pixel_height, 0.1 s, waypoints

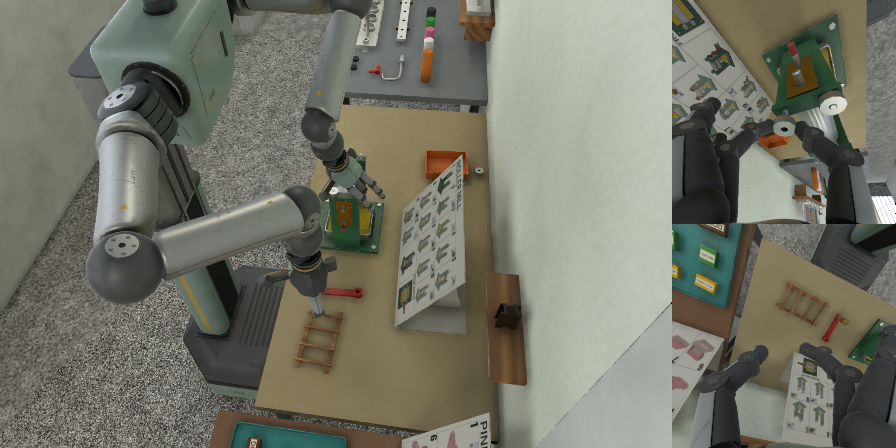R -94 951 545, 0 100 0, -32 0 95, 36, tips 0 -28 145, 23 102 129, 0 26 147, -23 102 129. L -1 1013 921, 24 94 25, -76 2 64, 20, tips 0 20 144, 23 -77 145, 0 -18 146, -23 -77 145. Base. Camera 1277, -4 78 62, 100 5 0

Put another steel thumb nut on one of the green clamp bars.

R312300327500500499500t500500499i500499501m500500499r500500500 L352190257501500501485t500488496i500499500m500520491 B500500500
